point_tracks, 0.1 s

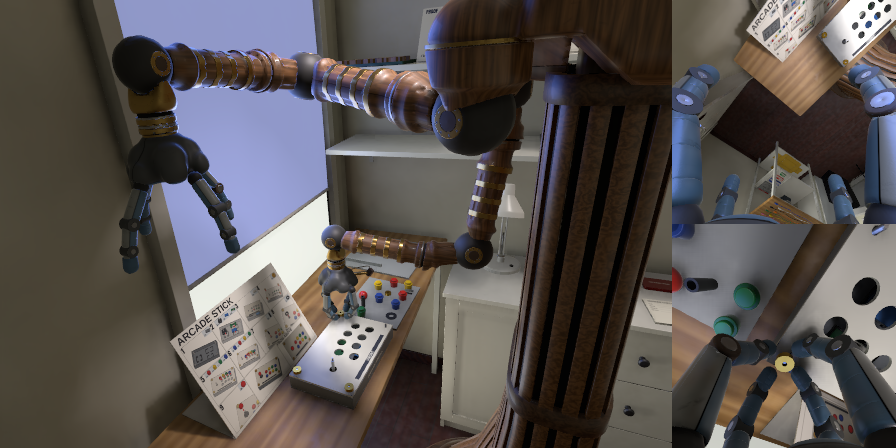R 15 301 1344, 7 91 40, -64 35 -68, 34, tips 0 -27 179, 27 0 179, 0 27 179, -27 0 179. L -270 20 699, 7 92 39, 47 -38 80, 195, tips 0 110 179, 110 0 179, 0 -110 179, -110 0 179. Base. Camera 1722, -7 -92 -39
0: (337.0, 280.7, 1.296)
1: (344.4, 306.5, 1.362)
2: (334.4, 314.5, 1.325)
3: (0.000, -0.027, 0.179)
4: (0.027, 0.000, 0.179)
5: (0.000, 0.027, 0.179)
6: (-0.027, 0.000, 0.179)
10: (168.1, 168.9, 0.652)
11: (225.7, 212.5, 0.785)
12: (131.0, 261.4, 0.613)
13: (0.000, 0.110, 0.179)
14: (0.110, 0.000, 0.179)
15: (0.000, -0.110, 0.179)
16: (-0.110, 0.000, 0.179)
base: (0.000, 0.000, 0.000)

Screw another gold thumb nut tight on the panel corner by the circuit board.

0: (337.1, 280.4, 1.297)
1: (341.7, 306.7, 1.363)
2: (337.1, 314.0, 1.326)
3: (0.000, -0.021, 0.179)
4: (0.022, 0.000, 0.179)
5: (0.000, 0.022, 0.179)
6: (-0.021, 0.000, 0.179)
10: (168.5, 168.7, 0.653)
11: (225.9, 212.5, 0.786)
12: (131.3, 261.2, 0.613)
